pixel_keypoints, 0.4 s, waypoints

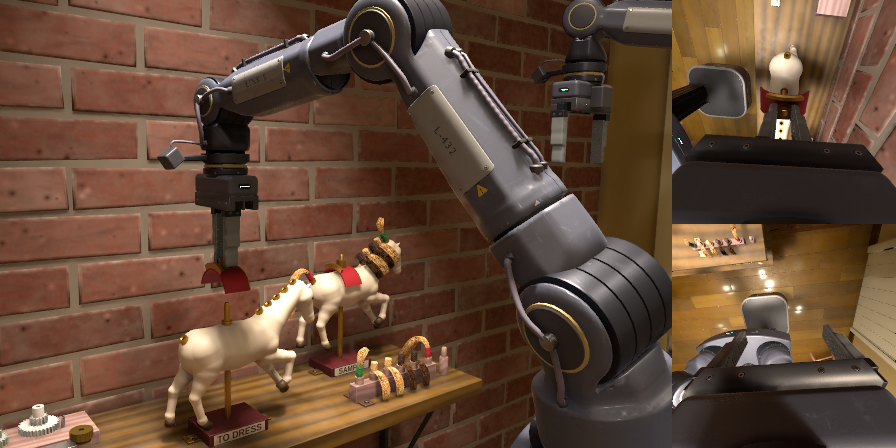R 413 -116 1003, -1 99 12, 79 -6 61, 110. L -162 48 869, -2 99 12, -61 -10 78, 18. Base. Camera 423, 2 -99 -12

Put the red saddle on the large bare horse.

R744291500 L390474507388591500394596516 B500500500
